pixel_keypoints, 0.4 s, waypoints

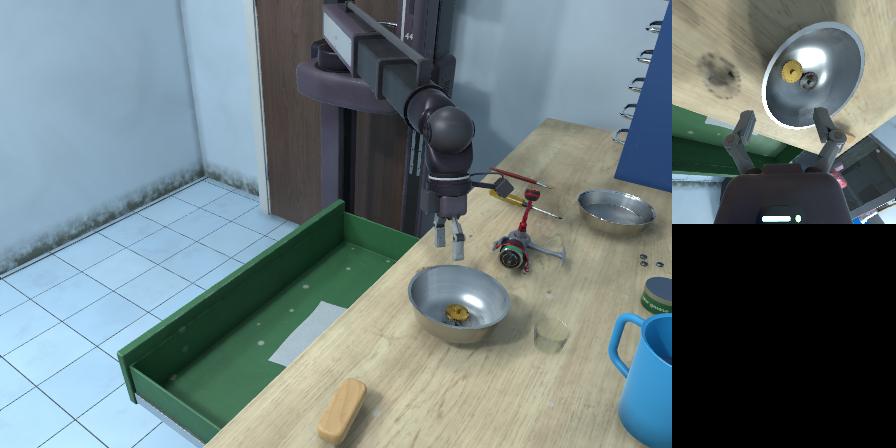R 184 45 865, 5 96 26, 18 24 -95, 63. Camera 1395, 0 -85 -53

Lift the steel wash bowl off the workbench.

R606478537598569533617593536
